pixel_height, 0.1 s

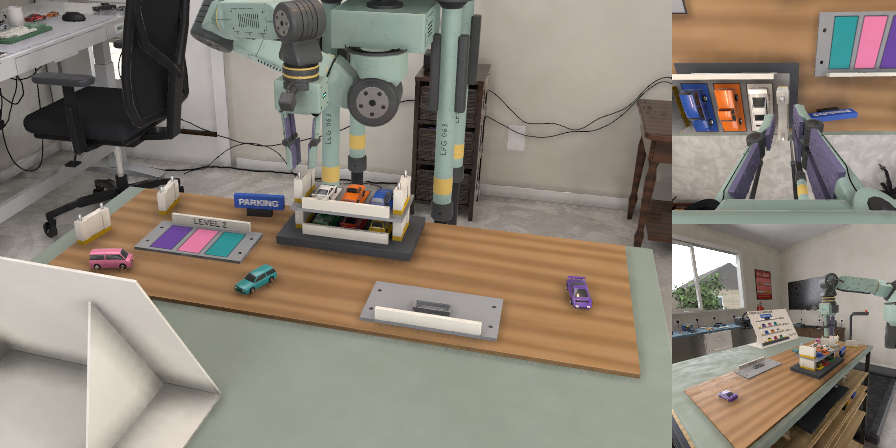R -64 491 1259, 0 100 0, -96 0 29, 22. Base. Camera 646, 0 45 90, 100 1 0

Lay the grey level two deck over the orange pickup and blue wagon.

R295150168500513500500 B500500500
